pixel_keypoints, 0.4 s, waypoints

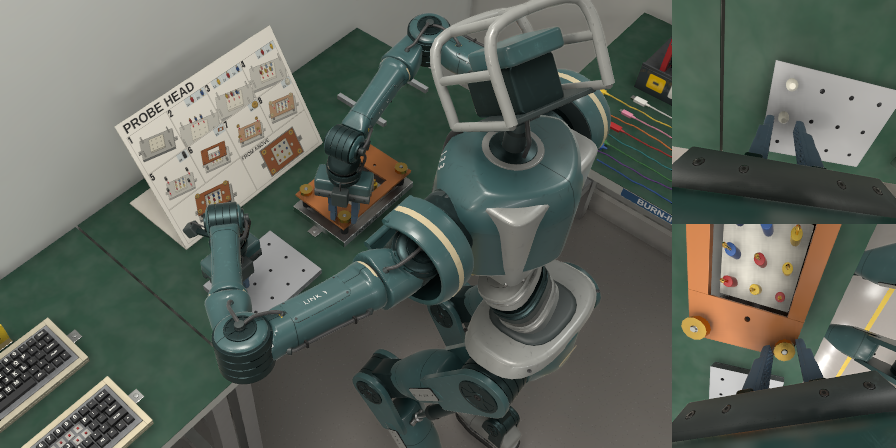R 17 -19 1657, 1 63 78, 97 17 -15, 33. L -194 124 1570, 1 63 78, 68 -58 45, 28. Base. Camera 1357, -1 -62 -78

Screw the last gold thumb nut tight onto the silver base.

R507427500498495492516475509 L394539500410582500392604500 B500500500
